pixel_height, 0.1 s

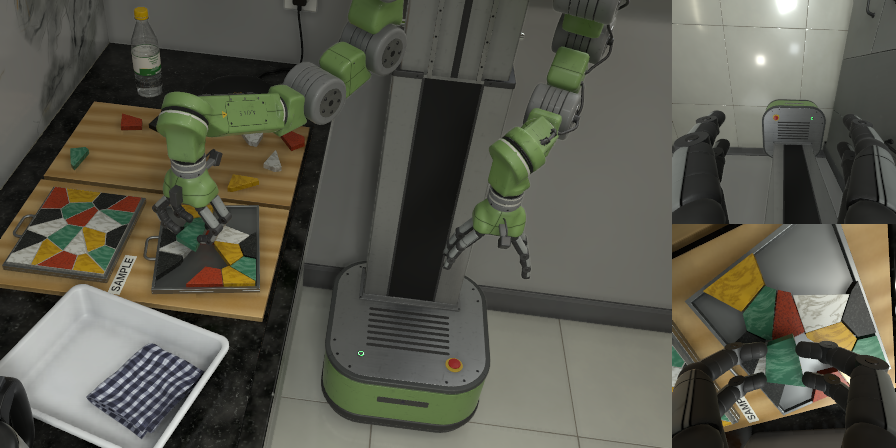R -200 921 1002, 0 100 1, 91 0 -43, 27, tips 19 -24 130, 18 19 130, -18 27 130, -18 -27 130. L 353 952 994, 0 100 0, -99 0 10, 126, tips 18 74 147, 18 -74 147, -18 -74 147, -18 74 147. Base. Camera 978, 4 66 75, 100 -7 0

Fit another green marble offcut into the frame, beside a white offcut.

R197238054499485500485t500503498i500495498m500496498r500505498 L486261026500500500500 B500500500
